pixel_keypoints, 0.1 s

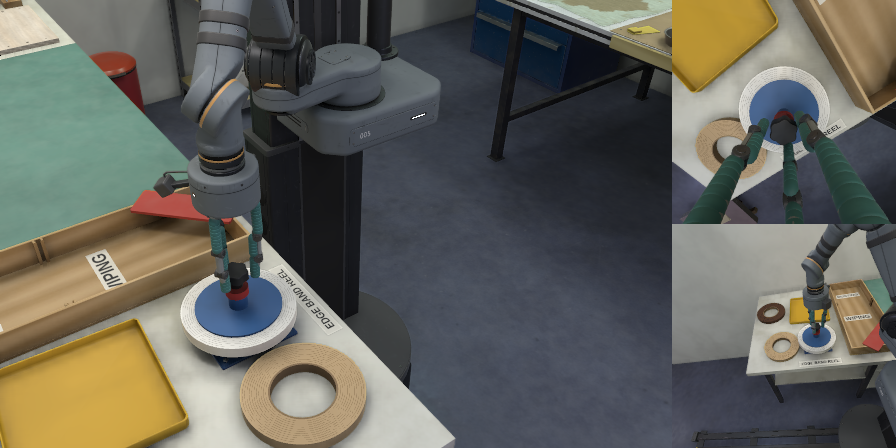R -161 75 1071, 0 80 60, -63 -46 62, 47. Base. Camera 833, 0 -80 -61

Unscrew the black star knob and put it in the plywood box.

R392478501407590495390550506 B500500500
